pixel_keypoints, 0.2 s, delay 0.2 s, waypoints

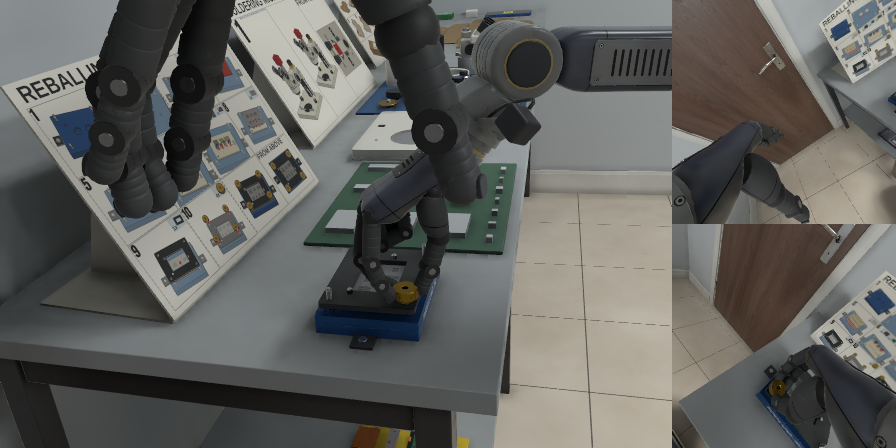R 68 59 672, 8 94 33, -100 9 -2, 14, tips 16 31 124, 24 63 125, 5 58 124, -10 43 56, -22 42 51. L -12 -21 262, 10 91 41, 95 3 -30, 96, tips 15 12 123, 21 -106 124, 4 -106 125, -13 -107 122, -28 -104 102. Base. Camera 390, -9 -91 -41

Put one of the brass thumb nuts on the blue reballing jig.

R559414500597584501533593500t499484500i500515500m500519501r500500503l501499504 L426062504 B501501500
